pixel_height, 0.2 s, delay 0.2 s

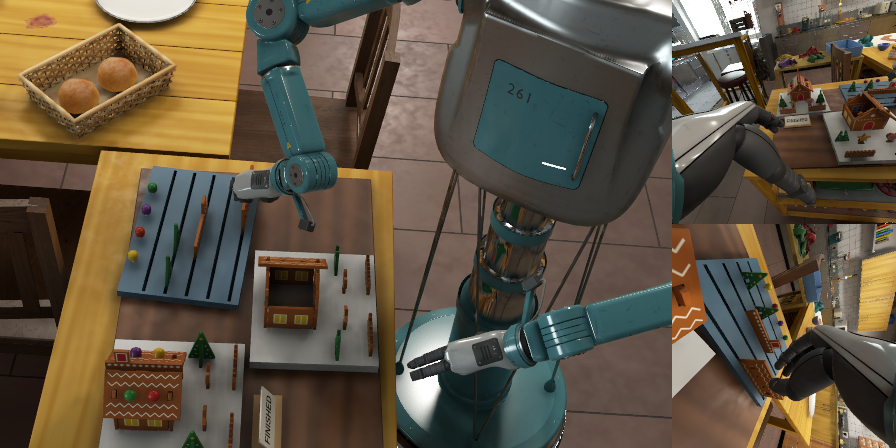R -33 1487 1409, 5 84 53, -100 1 9, 14, tips 15 32 124, 21 61 125, 3 62 125. L 286 1383 985, -20 87 46, 92 1 39, 96, tips 15 12 123, 21 -106 124, 4 -106 125. Base. Camera 1624, 6 74 67, 100 -8 0

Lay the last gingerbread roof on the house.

R243200116502500501501t500500500i500500500 L447357241 B500500500
